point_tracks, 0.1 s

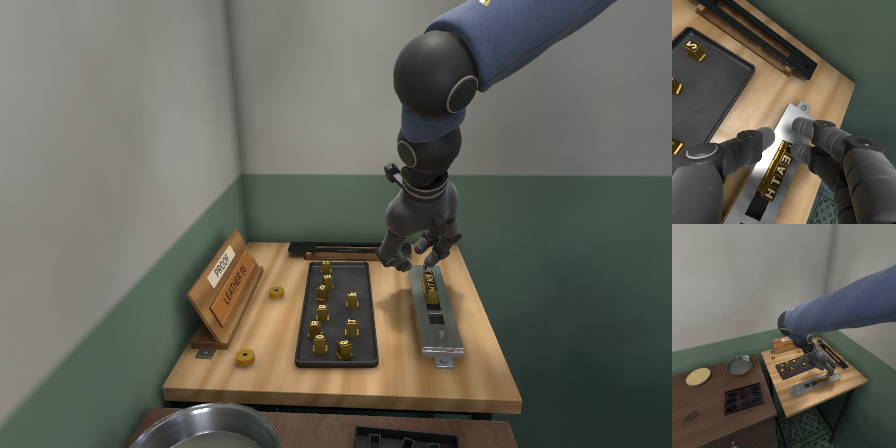R 134 54 792, 8 59 80, 89 -41 22, 18, tips 0 -21 177, 15 18 178, -15 19 178. Base. Camera 406, -1 -93 -36
0: (420.0, 211.7, 0.696)
1: (405.5, 260.2, 0.788)
2: (424.6, 250.6, 0.796)
3: (0.000, -0.021, 0.177)
4: (0.015, 0.018, 0.178)
5: (-0.015, 0.019, 0.178)
base: (0.000, 0.000, 0.000)

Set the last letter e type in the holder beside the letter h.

0: (383.2, 198.6, 0.716)
1: (373.2, 258.4, 0.790)
2: (391.2, 249.4, 0.803)
5: (-0.015, 0.019, 0.179)
